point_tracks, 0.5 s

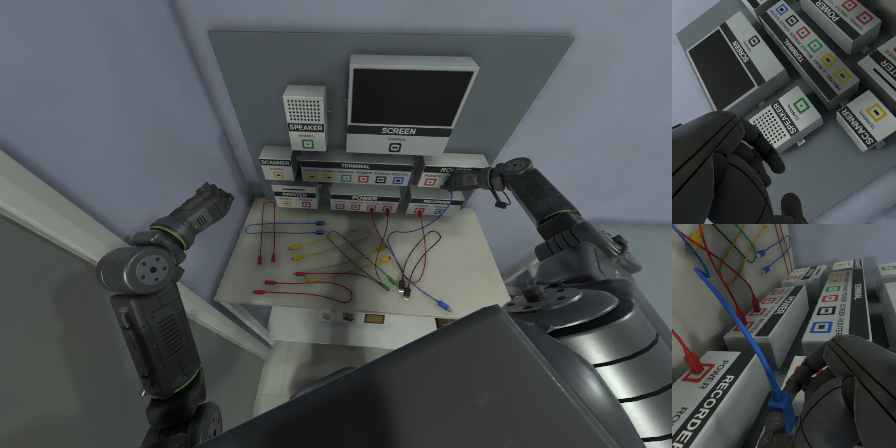R 391 -122 772, 3 1 100, -100 -6 3, 5, tips 16 26 91, 15 49 91, 5 38 52, -8 37 47, -18 35 43. L -272 -62 479, -42 -60 68, -91 33 -26, 10, tips 14 -23 90, 14 -56 91, 6 -36 62, -8 -33 55, -18 -33 50. Base. Head -22 52. Camera 1595, 0 -61 -79
0: (467.9, 180.8, 0.652)
1: (452.0, 187.8, 0.771)
2: (444.7, 187.4, 0.772)
3: (0.016, 0.026, 0.091)
4: (0.015, 0.049, 0.091)
5: (0.005, 0.038, 0.052)
6: (-0.008, 0.037, 0.047)
7: (-0.018, 0.035, 0.043)
10: (209.5, 228.5, 0.397)
11: (200.2, 196.1, 0.476)
12: (215.1, 191.9, 0.483)
13: (0.014, -0.023, 0.090)
14: (0.014, -0.056, 0.091)
15: (0.006, -0.036, 0.062)
16: (-0.008, -0.033, 0.055)
17: (-0.018, -0.033, 0.050)
base: (0.000, 0.000, 0.000)
head: (-0.378, 0.908)

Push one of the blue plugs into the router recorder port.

0: (469.2, 179.8, 0.654)
1: (451.4, 187.0, 0.774)
2: (445.6, 186.5, 0.774)
3: (0.018, 0.052, 0.073)
4: (0.021, 0.026, 0.071)
7: (-0.019, 0.035, 0.043)
10: (209.6, 228.3, 0.398)
11: (200.3, 195.9, 0.476)
12: (215.3, 191.7, 0.484)
17: (-0.017, -0.033, 0.049)
